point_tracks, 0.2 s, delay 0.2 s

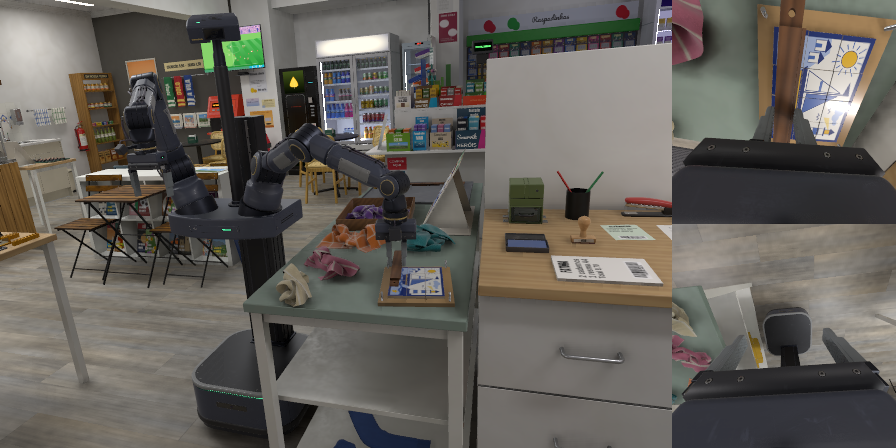R -554 -96 1420, 8 96 29, -94 -3 33, 110. L 174 107 1327, 7 95 29, 98 -2 -19, 27. Base. Camera 576, -8 -96 -28
0: (145.1, 152.0, 1.386)
1: (170.3, 191.4, 1.398)
2: (135.6, 191.3, 1.441)
10: (394.5, 220.1, 1.292)
11: (404.4, 260.5, 1.322)
12: (387.8, 260.5, 1.331)
base: (0.000, 0.000, 0.000)

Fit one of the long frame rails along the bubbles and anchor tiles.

0: (145.1, 152.0, 1.386)
1: (170.3, 191.4, 1.399)
2: (135.6, 191.3, 1.442)
10: (394.0, 228.9, 1.267)
11: (402.7, 269.9, 1.298)
12: (388.7, 269.9, 1.305)
